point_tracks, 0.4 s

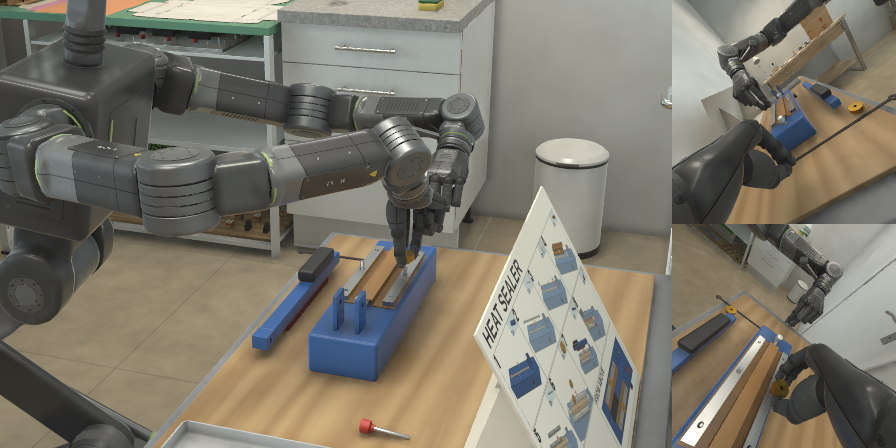R 104 43 1534, 0 92 38, 33 -37 87, 20, tips 15 28 124, 24 63 125, 6 62 125, -10 42 56, -22 41 51. L 159 1 1761, -12 99 3, 31 1 95, 0, tips 13 -42 124, 24 -48 125, 6 -53 125, -10 -42 60, -22 -41 54. Base. Camera 753, -1 -92 -39
0: (406.3, 176.4, 1.488)
1: (400.9, 257.3, 1.517)
2: (408.0, 246.9, 1.552)
3: (0.015, 0.028, 0.124)
4: (0.024, 0.063, 0.125)
5: (0.006, 0.062, 0.125)
6: (-0.010, 0.042, 0.056)
7: (-0.022, 0.041, 0.051)
10: (436.2, 154.1, 1.757)
11: (428.9, 223.9, 1.770)
12: (426.4, 223.8, 1.751)
13: (0.013, -0.042, 0.124)
14: (0.024, -0.048, 0.125)
15: (0.006, -0.053, 0.125)
16: (-0.010, -0.042, 0.060)
17: (-0.022, -0.041, 0.054)
base: (0.000, 0.000, 0.000)

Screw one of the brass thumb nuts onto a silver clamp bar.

0: (405.4, 183.5, 1.489)
1: (402.2, 261.5, 1.527)
2: (406.7, 254.6, 1.549)
3: (0.015, 0.039, 0.122)
4: (0.023, 0.058, 0.124)
5: (0.006, 0.056, 0.123)
6: (-0.010, 0.043, 0.056)
7: (-0.021, 0.041, 0.051)
10: (436.2, 154.1, 1.757)
11: (428.9, 223.8, 1.770)
12: (426.3, 223.7, 1.751)
13: (0.014, -0.046, 0.123)
14: (0.024, -0.049, 0.125)
15: (0.006, -0.052, 0.124)
16: (-0.010, -0.041, 0.059)
17: (-0.021, -0.041, 0.054)
